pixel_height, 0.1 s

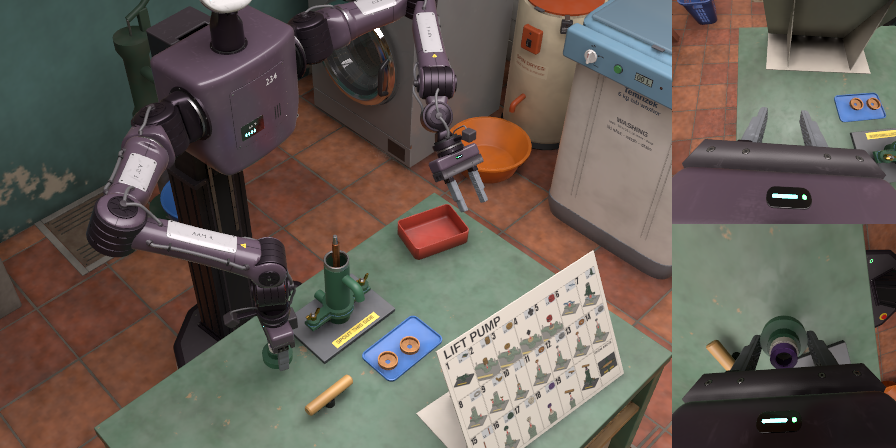R -165 1467 1072, -1 100 0, -38 0 93, 64. L 272 1336 1383, 38 70 -61, -85 0 -53, 46. Base. Camera 1547, -2 71 70, 100 3 0

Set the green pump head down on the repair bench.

R273362053500515499485 L472201211 B500500500
